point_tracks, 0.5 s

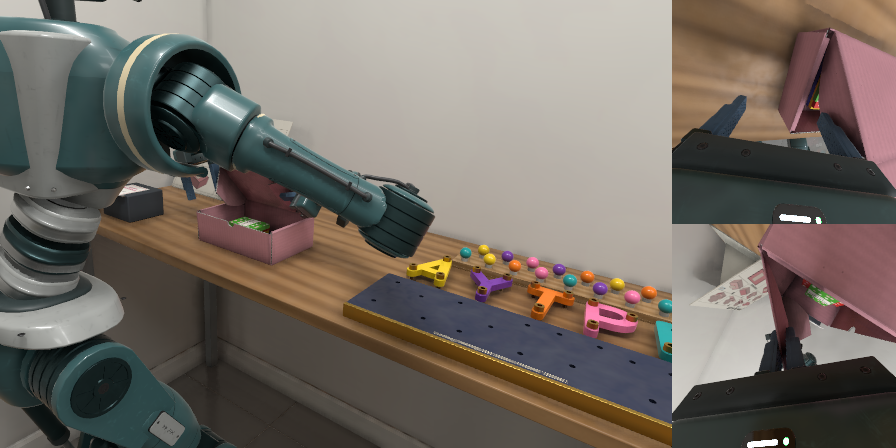R -115 -71 1049, -68 -1 73, -42 83 -38, 8. L -337 -82 1141, 22 97 12, 82 -12 -57, 100. Base. Camera 408, 7 -95 -31
0: (319.7, 190.4, 0.961)
1: (289.0, 188.0, 1.054)
2: (283.6, 197.4, 1.043)
10: (191.4, 144.9, 1.127)
11: (219.3, 187.2, 1.108)
12: (189.0, 194.8, 1.175)
base: (0.000, 0.000, 0.000)

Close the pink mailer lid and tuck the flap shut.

0: (318.7, 191.9, 0.959)
1: (287.8, 189.5, 1.052)
2: (283.3, 197.9, 1.043)
10: (185.0, 109.4, 1.109)
11: (206.9, 154.7, 1.105)
12: (186.5, 159.6, 1.149)
